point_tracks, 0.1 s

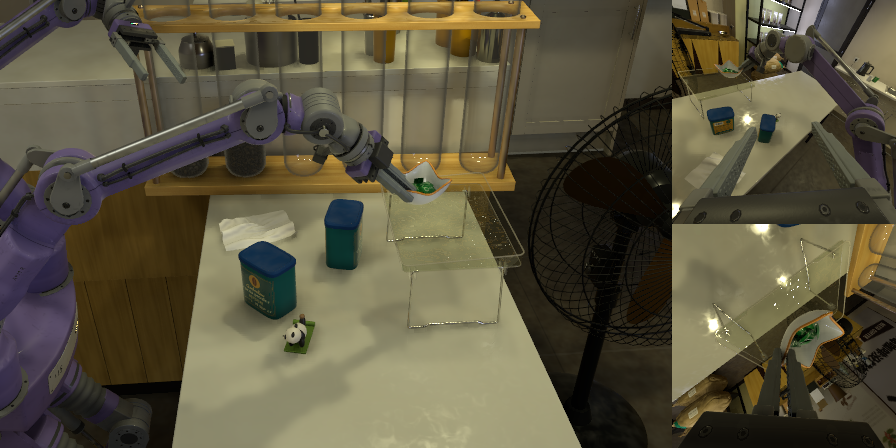R 128 -57 1231, 65 48 59, 33 -88 35, 7. L -332 -284 1307, 58 74 -35, -61 10 -79, 80. Camera 1779, -1 -84 -55
0: (365.1, 155.2, 1.160)
1: (404.3, 197.7, 1.226)
2: (408.7, 184.9, 1.236)
10: (131.3, 33.7, 1.350)
11: (139.0, 72.0, 1.268)
12: (181.5, 75.8, 1.347)

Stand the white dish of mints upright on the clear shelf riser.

0: (377.0, 160.7, 1.186)
1: (417.2, 203.3, 1.245)
2: (421.5, 194.1, 1.251)
